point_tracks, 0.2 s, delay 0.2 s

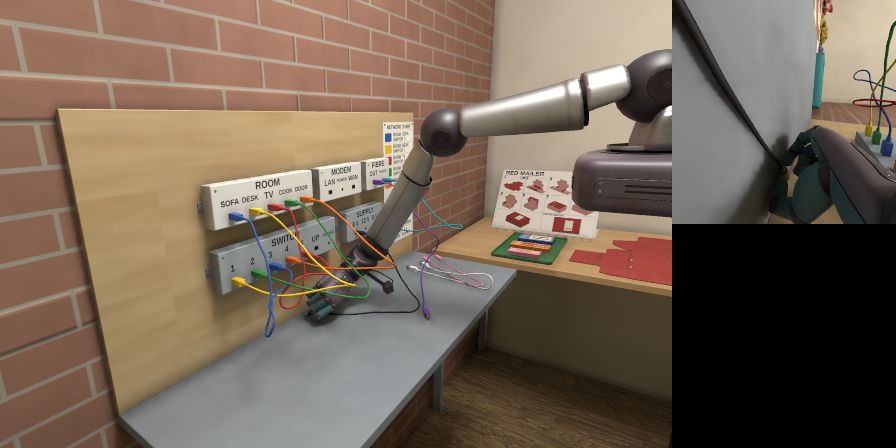R -60 230 983, -70 64 33, -23 24 -94, 8, tips 17 30 107, 18 63 108, 7 43 74, -10 40 66, -22 39 60. Base. Camera 1278, -4 -97 -24
0: (344.8, 286.4, 0.943)
1: (312.9, 311.4, 0.996)
2: (309.6, 316.6, 0.970)
3: (0.017, 0.030, 0.107)
4: (0.018, 0.063, 0.108)
5: (0.007, 0.043, 0.074)
6: (-0.010, 0.040, 0.066)
7: (-0.022, 0.039, 0.060)
base: (0.000, 0.000, 0.000)

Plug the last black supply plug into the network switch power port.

0: (344.8, 286.4, 0.943)
1: (312.4, 312.2, 0.993)
2: (310.1, 315.9, 0.973)
3: (0.017, 0.034, 0.107)
4: (0.018, 0.055, 0.108)
